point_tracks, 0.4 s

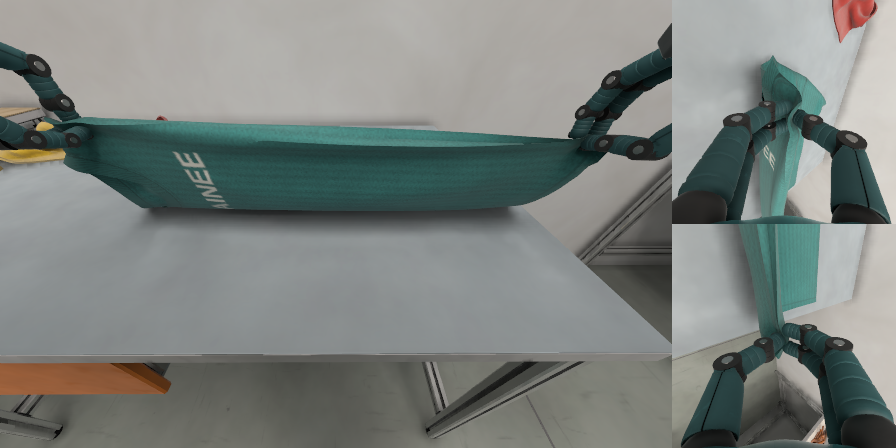R 307 -106 266, -2 18 98, 1 -98 18, 0, tips 0 -8 144, 12 6 146, -12 5 146. L -313 -107 260, 0 18 98, -1 -98 18, 0, tips 0 16 143, 12 1 144, -12 2 144. Base. Head 0 40. Camera 406, 0 -76 -64
0: (805.4, 29.4, 0.147)
1: (595.9, 141.1, 0.264)
2: (592.5, 125.7, 0.267)
3: (0.000, -0.008, 0.144)
4: (0.012, 0.006, 0.146)
5: (-0.012, 0.005, 0.146)
10: (-156.9, 20.7, 0.142)
11: (67.7, 123.0, 0.262)
12: (64.2, 138.7, 0.258)
13: (0.000, 0.016, 0.143)
14: (0.012, 0.001, 0.144)
15: (-0.012, 0.002, 0.144)
base: (0.000, 0.000, 0.000)
head: (0.000, 0.700)

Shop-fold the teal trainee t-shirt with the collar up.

0: (815.6, 70.4, 0.144)
1: (602.1, 171.1, 0.258)
2: (597.2, 155.6, 0.263)
3: (0.000, 0.017, 0.130)
4: (0.012, -0.012, 0.136)
5: (-0.012, -0.015, 0.136)
10: (-168.9, 64.0, 0.139)
11: (62.9, 154.1, 0.258)
12: (57.9, 169.9, 0.253)
13: (0.000, -0.005, 0.133)
14: (0.012, 0.017, 0.135)
15: (-0.012, 0.018, 0.135)
head: (0.000, 0.699)
